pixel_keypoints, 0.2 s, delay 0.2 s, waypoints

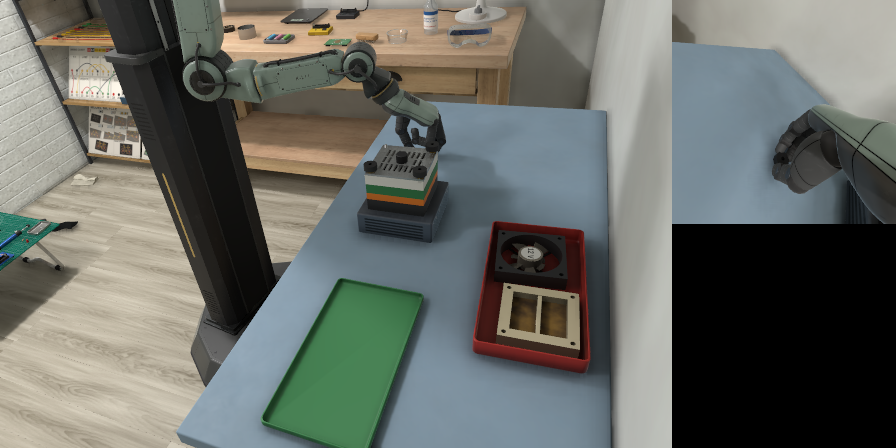R 200 -177 1209, 11 80 59, 98 0 -19, 15, tips 20 41 147, 30 76 149, 7 74 149, -13 49 74. Camera 623, -12 -79 -60

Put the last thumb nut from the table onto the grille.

R581318498577388497586387499t503530488i498482494m500483493r500501497
